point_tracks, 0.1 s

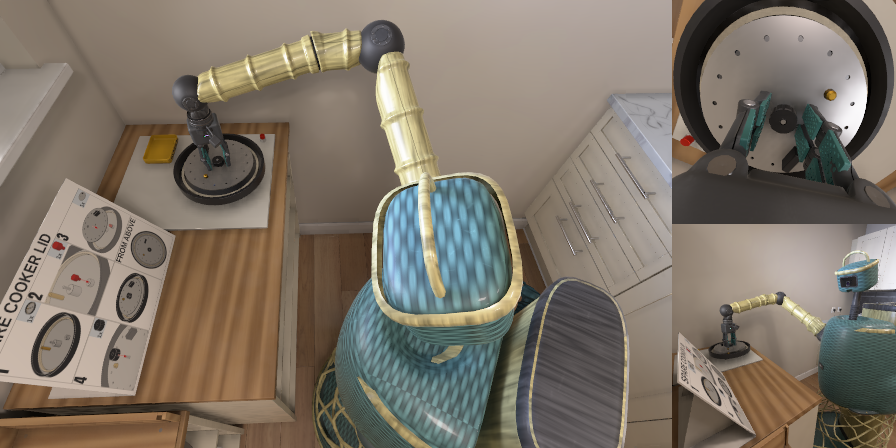R -364 -199 1057, -1 55 83, -94 27 -19, 44. Base. Camera 1672, 1 -55 -84
0: (203.9, 127.4, 0.957)
1: (226.6, 155.6, 1.063)
2: (205.5, 160.5, 1.051)
base: (0.000, 0.000, 0.000)

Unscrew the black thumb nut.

0: (204.0, 127.3, 0.957)
1: (226.2, 159.0, 1.055)
2: (205.9, 156.8, 1.059)
base: (0.000, 0.000, -0.001)
